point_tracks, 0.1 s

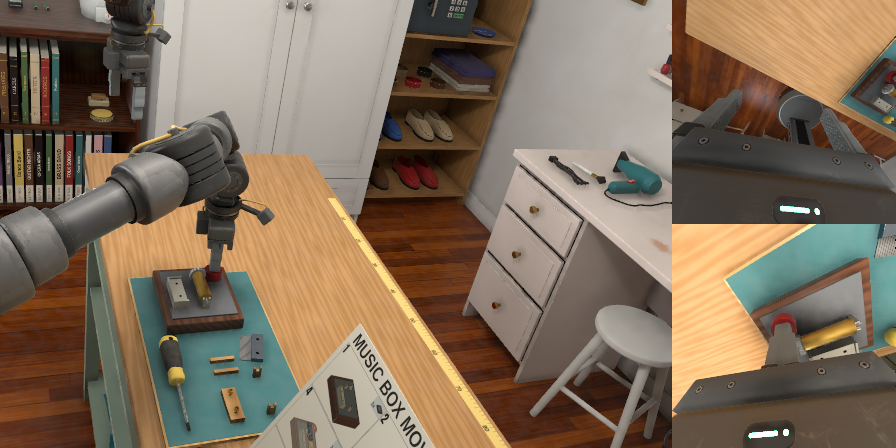R -240 80 1424, -19 84 51, 16 54 -83, 0. L -439 -256 1497, -20 84 51, 58 52 -63, 110. Base. Camera 910, 20 -84 -51
0: (220.9, 212.0, 1.363)
1: (214.0, 260.3, 1.433)
2: (214.2, 266.2, 1.416)
10: (127.4, 44.9, 1.436)
11: (137.0, 113.6, 1.456)
12: (112.6, 88.0, 1.538)
base: (0.000, 0.000, 0.000)

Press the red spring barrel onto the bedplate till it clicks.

0: (221.0, 209.7, 1.361)
1: (213.7, 252.3, 1.447)
2: (214.5, 270.0, 1.397)
10: (127.2, 44.6, 1.436)
11: (136.8, 113.3, 1.455)
12: (112.5, 87.7, 1.538)
